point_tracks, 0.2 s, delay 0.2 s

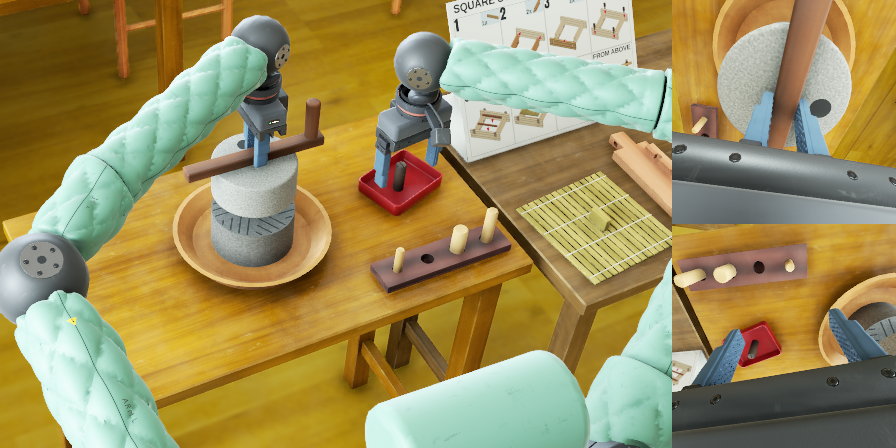R 113 -89 1783, -8 71 70, -82 36 -45, 91. L -128 -114 1787, -8 71 70, -47 -65 60, 24. Camera 2189, 8 -71 -70
0: (415.5, 108.3, 1.698)
1: (433.1, 155.3, 1.807)
2: (377.9, 178.8, 1.758)
10: (257.3, 92.3, 1.703)
11: (249.3, 143.5, 1.800)
12: (260.9, 160.2, 1.774)

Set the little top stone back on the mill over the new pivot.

0: (415.7, 108.3, 1.697)
1: (433.3, 155.3, 1.807)
2: (378.1, 178.8, 1.757)
10: (257.9, 96.0, 1.708)
11: (253.0, 151.3, 1.798)
12: (258.3, 158.9, 1.786)
